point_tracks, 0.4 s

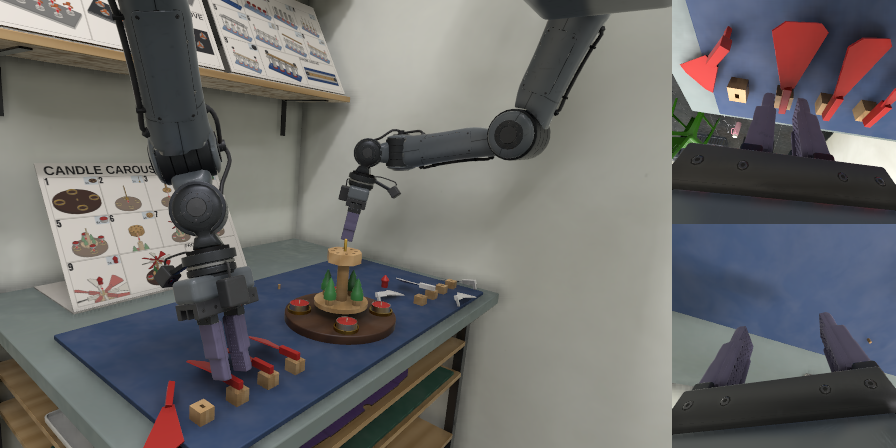R 32 22 1120, -24 95 20, -7 19 -98, 74. L -137 185 571, 20 98 -3, 62 -11 78, 22. Base. Camera 1203, 7 -98 -19
0: (359.1, 186.3, 1.096)
1: (348.1, 227.8, 1.166)
2: (346.5, 235.4, 1.074)
10: (212.2, 274.6, 0.574)
11: (242.8, 359.0, 0.587)
12: (216.7, 370.6, 0.554)
base: (0.000, 0.000, 0.000)

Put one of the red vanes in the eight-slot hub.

0: (358.9, 186.2, 1.095)
1: (347.8, 227.7, 1.166)
2: (346.2, 235.3, 1.073)
10: (213.4, 281.0, 0.575)
11: (237.2, 368.1, 0.580)
12: (224.8, 373.9, 0.564)
